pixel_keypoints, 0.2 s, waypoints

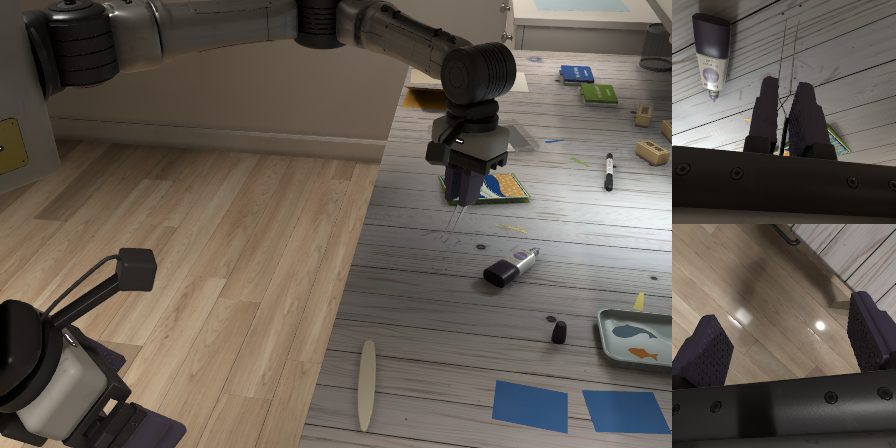R -168 147 558, 47 48 74, 65 38 -66, 94. L 180 -45 979, -3 87 49, -71 -36 60, 13. Base. Camera 603, -1 -84 -54

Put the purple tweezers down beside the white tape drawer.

R172693499 L639355476615475464633485467 B500500500
